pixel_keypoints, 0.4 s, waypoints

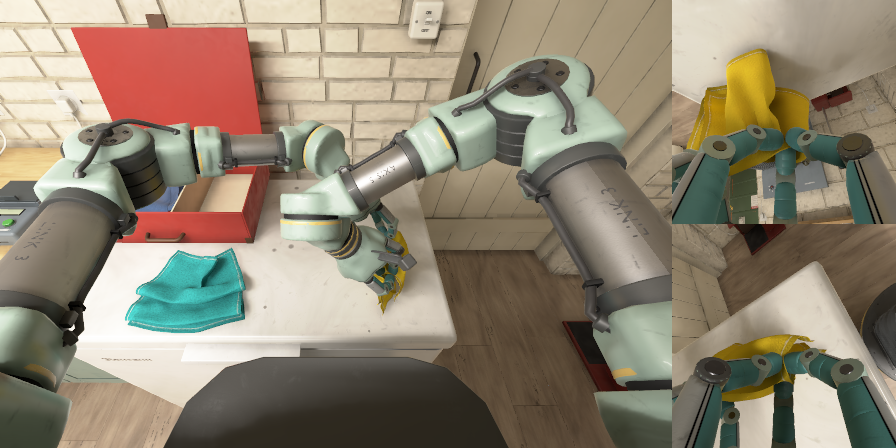R 99 95 546, 56 45 70, -70 71 11, 1, tips 0 -9 143, 7 3 142, -8 4 142. L 101 26 607, 56 66 51, 5 -64 77, 2, tips 0 11 144, 7 -5 143, -7 -2 141. Base. Head 0 48. Camera 601, 0 -66 -75

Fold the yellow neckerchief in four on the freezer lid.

R496553549537577539525594541t500517490i477488482m523487482 L498474541528522541529537530t500481489i477514482m522511483 B500500500
